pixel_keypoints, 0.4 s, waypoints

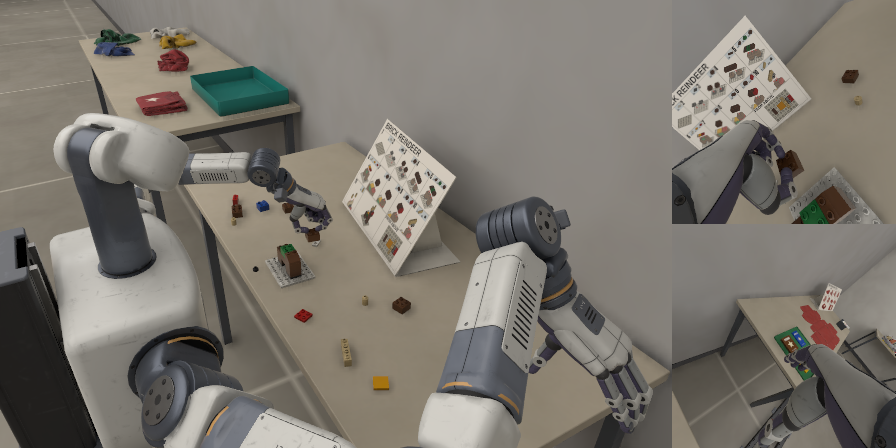R 302 201 660, 2 85 53, 80 30 -52, 96, tips 15 -12 123, 21 106 124, 4 106 125, -13 107 122, -28 104 102. L -61 22 1376, 2 85 53, -96 16 -22, 8, tips 18 -30 107, 18 -62 108, 6 -45 64, -10 -41 57, -22 -41 52. Base. Camera 853, -2 -85 -53

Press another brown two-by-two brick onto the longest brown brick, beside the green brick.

R765630500 L444444513444505512452503513t500495497i502509496m500500499r500498498l500499498
